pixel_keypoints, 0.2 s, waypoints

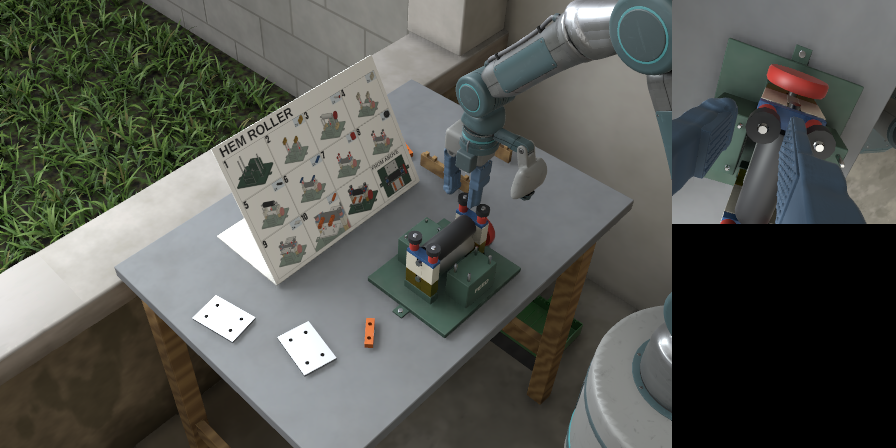R 255 -49 1470, 3 70 72, 73 48 -49, 35. Base. Camera 1189, -3 -70 -72

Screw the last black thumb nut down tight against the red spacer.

R641384506620455499650460511 B499499500
